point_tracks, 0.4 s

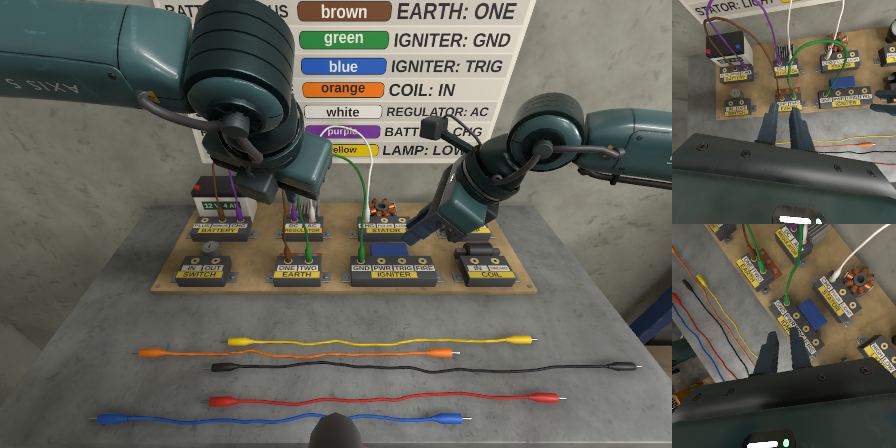R 115 10 473, -44 48 76, 42 -64 65, 17. L -67 -44 402, -4 25 97, 94 34 -5, 17. Base. Head 0 40. Camera 468, 0 -76 -64
0: (475.0, 183.0, 0.382)
1: (409.3, 238.1, 0.461)
2: (415.7, 221.9, 0.485)
10: (265.9, 140.3, 0.286)
11: (295.9, 192.8, 0.401)
12: (268.6, 183.1, 0.403)
base: (0.000, 0.000, 0.000)
head: (-0.001, 0.701)

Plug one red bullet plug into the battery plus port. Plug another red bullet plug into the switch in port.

0: (482.0, 175.2, 0.359)
1: (429.7, 245.6, 0.439)
2: (433.6, 227.2, 0.462)
10: (257.0, 111.6, 0.266)
11: (281.1, 193.3, 0.372)
12: (256.0, 176.8, 0.377)
